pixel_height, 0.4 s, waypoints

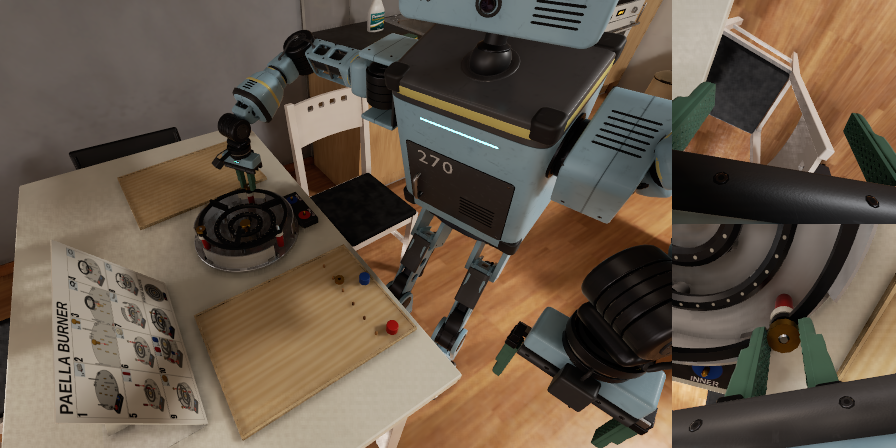R -298 720 931, 0 100 1, -91 0 42, 26. L 253 462 167, 0 100 0, 72 0 -69, 110. Base. Camera 815, -1 70 72, 100 1 0

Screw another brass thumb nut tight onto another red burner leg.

R247184096500498500515 L547397354 B500500500
